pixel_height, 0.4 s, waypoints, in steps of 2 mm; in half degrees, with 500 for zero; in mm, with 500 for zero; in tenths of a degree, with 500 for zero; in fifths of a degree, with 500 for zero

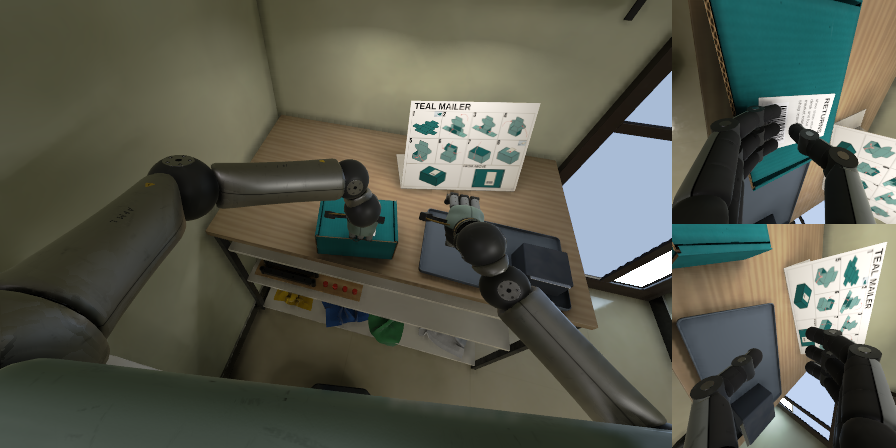R 295 568 425, 20 65 74, 17 -76 62, 50, tips 0 -35 145, 23 33 146, 0 33 147, -23 33 146. L 78 667 476, 10 88 47, 17 -48 86, 9, tips 0 15 145, 23 -12 146, 0 -12 147, -23 -13 146. Base. Head 6 54. Camera 1620, 0 82 58, 100 0 0

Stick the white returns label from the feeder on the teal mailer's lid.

R453216526500500500501t500500500i500500500m500500500 L362224472500500500502t500500500i500498500m500498500r500500500 B500500500 E499500
